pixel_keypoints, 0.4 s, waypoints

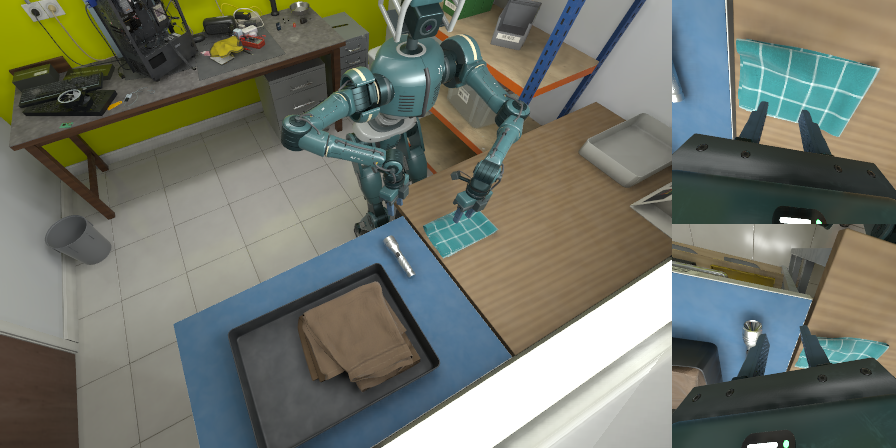R 208 -59 1098, 18 61 77, 61 -68 39, 44. L 440 -25 1089, -3 62 79, 90 -33 29, 44. Base. Camera 1021, -4 -54 -84

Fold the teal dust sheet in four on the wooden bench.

R557437500 L653444517644476518628485511 B500500500
